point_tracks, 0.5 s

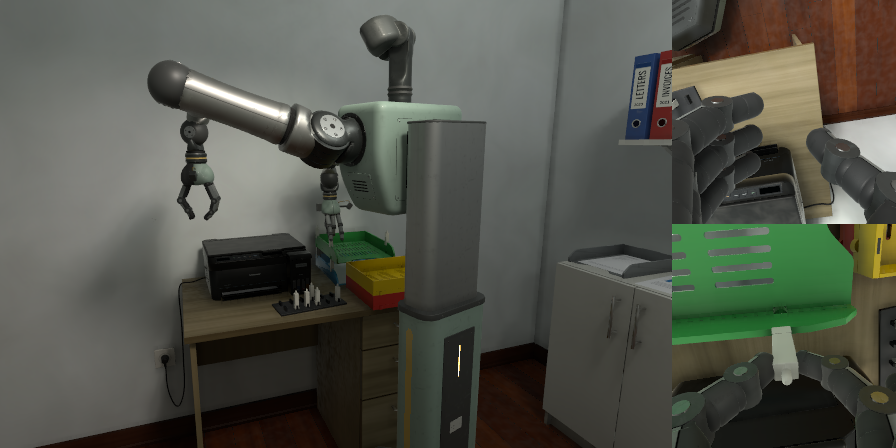R -22 44 1768, 2 99 13, 31 12 -94, 8, tips 0 -13 143, 23 78 145, 0 13 146, -23 79 145. L -399 -31 1250, 1 98 19, -100 3 -9, 29, tips 0 25 145, 23 -22 147, 0 -22 147, -23 -23 147. Base. Camera 582, -1 -98 -19
0: (329.0, 204.8, 1.752)
1: (328.7, 233.1, 1.781)
2: (330.7, 234.1, 1.754)
3: (0.000, -0.013, 0.143)
4: (0.023, 0.078, 0.145)
5: (0.000, 0.013, 0.146)
6: (-0.023, 0.079, 0.145)
10: (196.3, 171.4, 1.227)
11: (190.6, 212.7, 1.247)
12: (207.7, 212.2, 1.252)
13: (0.000, 0.025, 0.145)
14: (0.023, -0.022, 0.147)
15: (0.000, -0.022, 0.147)
16: (-0.023, -0.023, 0.147)
base: (0.000, 0.000, 0.000)

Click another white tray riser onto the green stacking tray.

0: (329.4, 211.1, 1.757)
1: (329.4, 239.4, 1.782)
2: (330.9, 240.1, 1.763)
3: (0.000, 0.017, 0.124)
5: (0.000, -0.033, 0.110)
6: (-0.023, 0.078, 0.145)
10: (196.2, 171.4, 1.228)
11: (190.6, 212.7, 1.248)
12: (207.7, 212.2, 1.253)
13: (0.000, 0.024, 0.145)
16: (-0.023, -0.024, 0.147)
